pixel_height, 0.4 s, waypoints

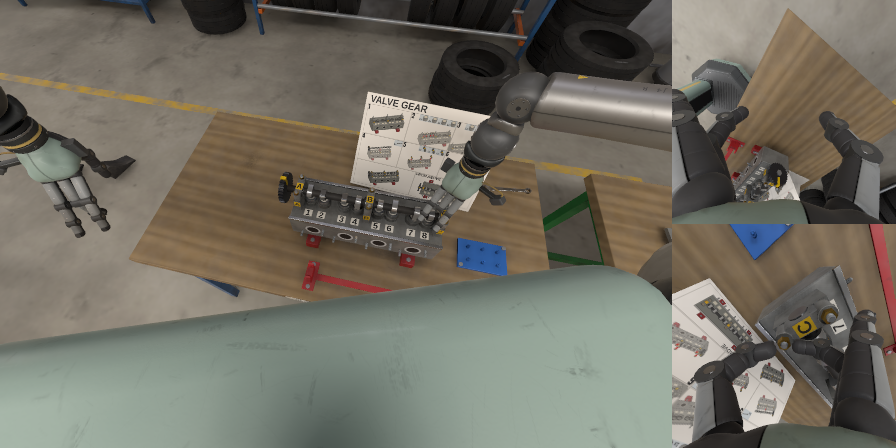R 294 594 354, 0 100 0, -68 0 -73, 16, tips 0 -17 128, 23 85 143, 0 16 131, -23 87 141. L -504 468 310, -1 100 0, -29 0 96, 83, tips 0 52 145, 23 -102 130, 0 -49 146, -23 -102 129. Base. Camera 783, 0 90 44, 100 0 0

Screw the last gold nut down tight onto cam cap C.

R446202191500482500504t500498501i500517488m500502500r500512491 L100190315500500500501t500500500i500500500m500500500r500501501 B500500500
